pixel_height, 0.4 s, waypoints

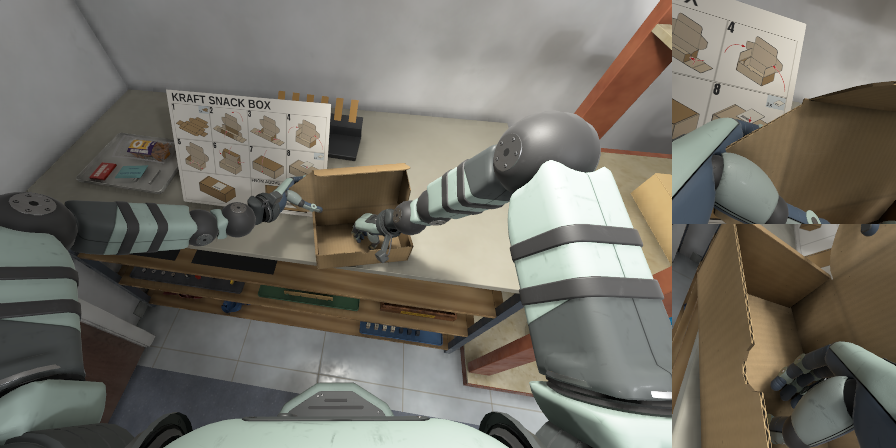R 78 655 396, 3 100 -4, -73 5 69, 24, tips 13 21 104, 18 58 105, 3 58 105, -10 58 102. L -48 536 457, 90 42 12, 14 0 -99, 71, tips 12 3 105, 18 -80 105, 3 -80 105, -11 -81 102. Base. Head 0 55. Camera 670, 0 82 57, 100 0 0

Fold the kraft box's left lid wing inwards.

R365244006498500499507t499500500i500511501m500502501r500500500 L317193134500500500499t500499500i500499500m500500500r500500500 B500500500
